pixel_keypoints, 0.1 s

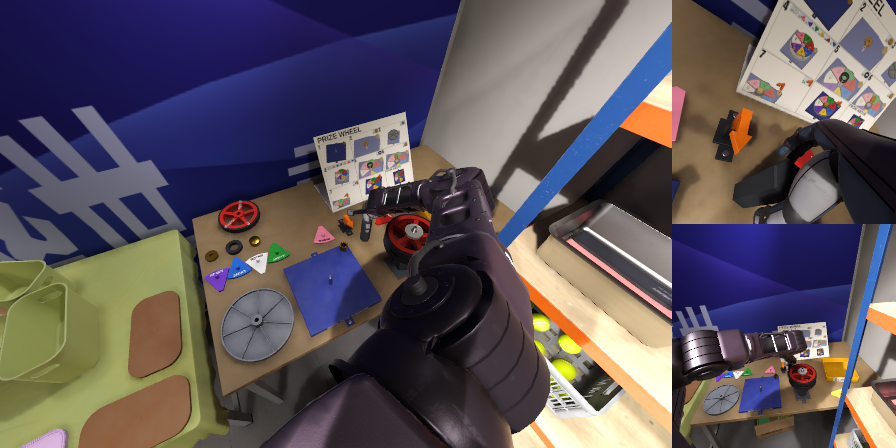R 107 -4 876, 0 71 71, 1 -71 71, 56, tips 13 5 105, 20 73 105, 5 74 105, -8 34 56, -18 33 50. Base. Head -48 50. Camera 757, 0 -64 -77

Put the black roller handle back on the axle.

R532457500530506504528487496t500505500i500495500m500495500r499500499l500500500 B500500500
